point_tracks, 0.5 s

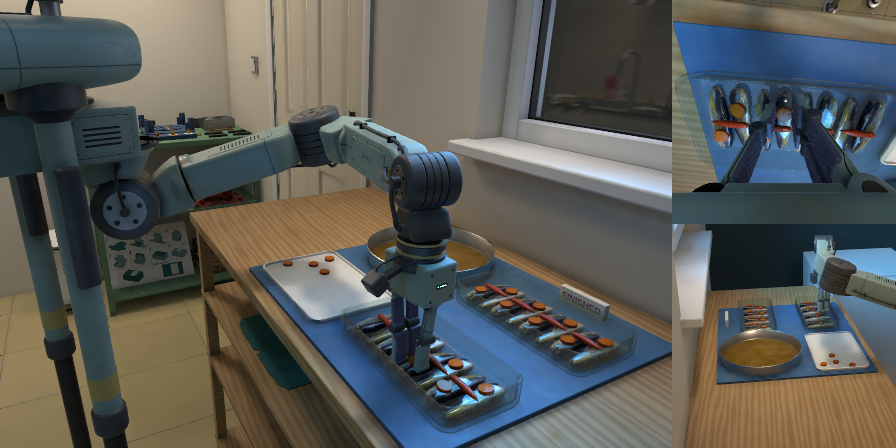R 107 178 699, 0 94 34, -54 -29 79, 20. Base. Camera 451, 0 -94 -34
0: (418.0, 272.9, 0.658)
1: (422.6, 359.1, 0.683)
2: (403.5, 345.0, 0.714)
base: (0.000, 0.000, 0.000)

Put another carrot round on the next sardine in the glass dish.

0: (418.2, 271.9, 0.658)
1: (423.9, 359.0, 0.681)
2: (402.8, 343.4, 0.716)
